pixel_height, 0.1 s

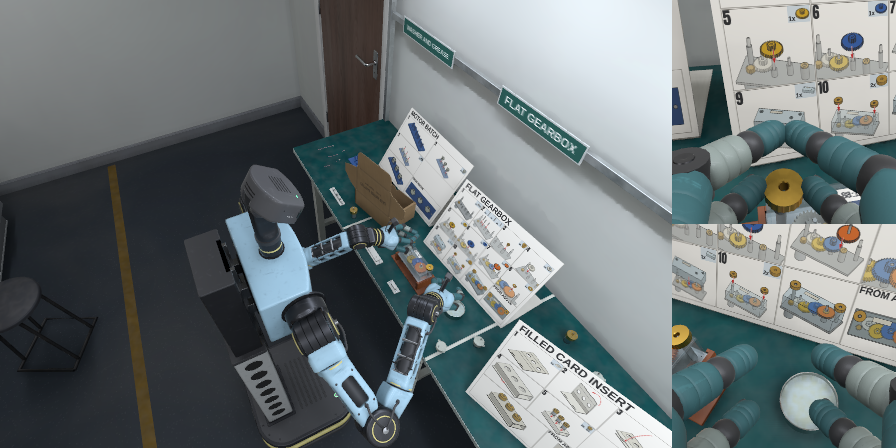R 303 1105 647, 52 60 61, 76 0 -65, 29, tips 18 -22 131, 19 23 131, -19 23 131, -19 -23 131. L 223 1131 880, 89 37 25, 27 0 -96, 0, tips 19 7 131, 19 -6 131, -19 -18 131, -19 18 131. Base. Camera 1259, -3 76 64, 100 4 0

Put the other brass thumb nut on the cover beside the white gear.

R447290154500500500501t500500500i500501500m500500500r500500500 L412237127500500500500t500498499i500504498m500505499r500495498 B500500500
